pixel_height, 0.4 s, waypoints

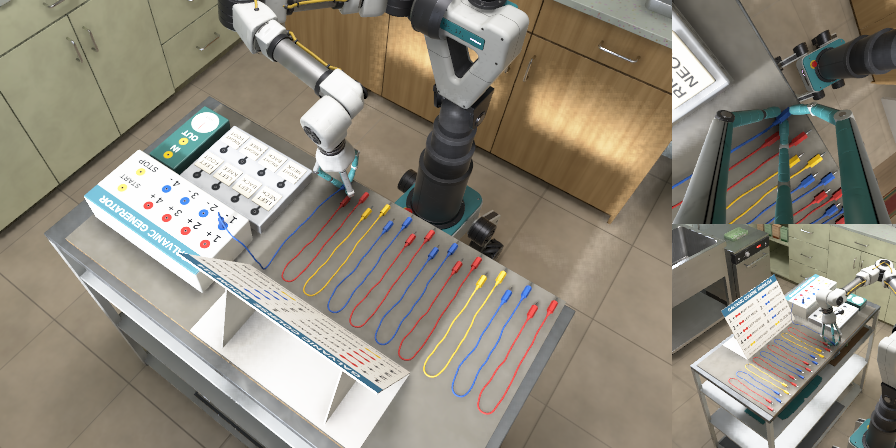R 32 1133 855, 16 96 21, 98 -13 -16, 15, tips 0 -12 199, 15 8 198, -11 7 200. Base. Camera 1157, 1 84 55, 100 -1 0

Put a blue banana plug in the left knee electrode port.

R344178048496496499485t500506498i491496497m509494497 B500500500
